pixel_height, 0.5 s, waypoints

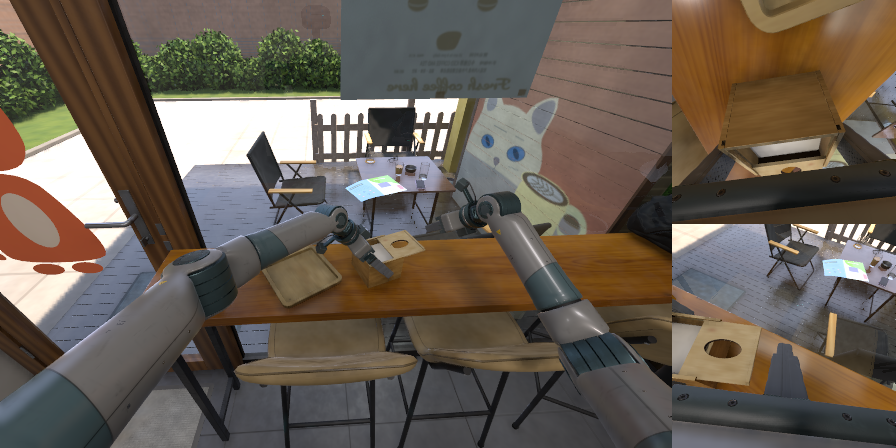R 301 525 705, -28 71 65, 92 0 39, 0. L 132 605 643, 56 79 24, -39 0 92, 116. Camera 649, 0 58 81, 100 0 0

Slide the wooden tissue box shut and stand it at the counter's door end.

R416239084501500500500 L377259045500500500490
